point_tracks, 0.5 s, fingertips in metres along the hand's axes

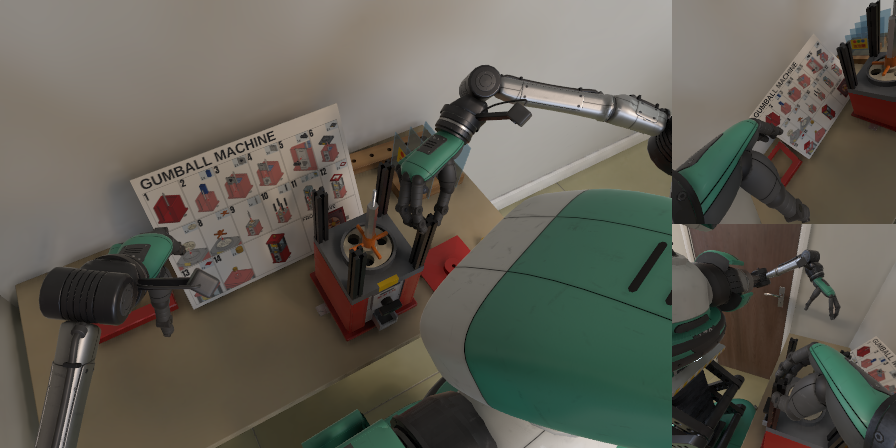R 146 -5 754, 5 91 40, -88 23 -41, 18, tips 15 30 124, 24 63 125, 7 62 125, -10 42 56, -22 41 51. L -232 89 671, -1 56 83, 9 83 -55, 96, tips 15 16 121, 21 -108 123, 4 -110 123, -13 -111 119, -28 -108 100. Base. Camera 925, 1 -56 -83
0: (428.7, 146.0, 0.705)
1: (436.1, 217.2, 0.762)
2: (417.0, 222.6, 0.746)
3 thumb: (0.015, 0.030, 0.124)
4 index: (0.024, 0.063, 0.125)
5 middle: (0.007, 0.062, 0.125)
6 ring: (-0.010, 0.042, 0.056)
7 little: (-0.022, 0.041, 0.051)
10: (144.0, 241.3, 0.571)
11: (166.8, 324.6, 0.639)
12: (175.2, 250.4, 0.703)
13 thumb: (0.015, 0.016, 0.121)
14 index: (0.021, -0.108, 0.123)
15 middle: (0.004, -0.110, 0.123)
16 ring: (-0.013, -0.111, 0.119)
17 little: (-0.028, -0.108, 0.100)
base: (0.000, 0.000, 0.000)

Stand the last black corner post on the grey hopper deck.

0: (431.5, 125.8, 0.699)
1: (441.3, 197.7, 0.760)
2: (415.8, 204.6, 0.739)
3 thumb: (0.015, 0.024, 0.124)
4 index: (0.024, 0.070, 0.125)
5 middle: (0.007, 0.069, 0.125)
6 ring: (-0.010, 0.041, 0.060)
7 little: (-0.022, 0.041, 0.054)
10: (143.9, 241.4, 0.571)
11: (166.7, 324.7, 0.639)
12: (175.1, 250.5, 0.703)
13 thumb: (0.016, 0.016, 0.121)
14 index: (0.022, -0.112, 0.121)
17 little: (-0.028, -0.109, 0.099)
